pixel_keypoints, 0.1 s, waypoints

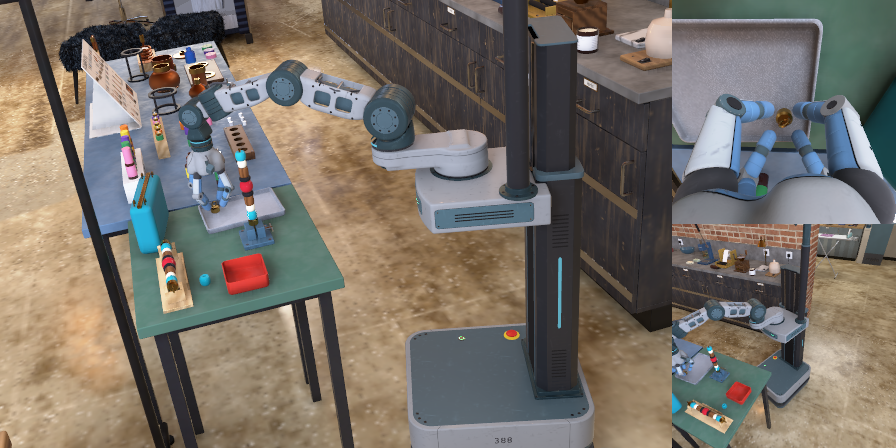R -344 -67 2263, 12 87 47, -89 -12 45, 40, tips 0 -31 157, 29 0 157, 0 28 157, -29 0 157. Base. Camera 1013, -12 -87 -47

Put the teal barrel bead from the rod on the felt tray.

R387372473398440466380427478t500492500i512500500m500512500r489500500 B500500500
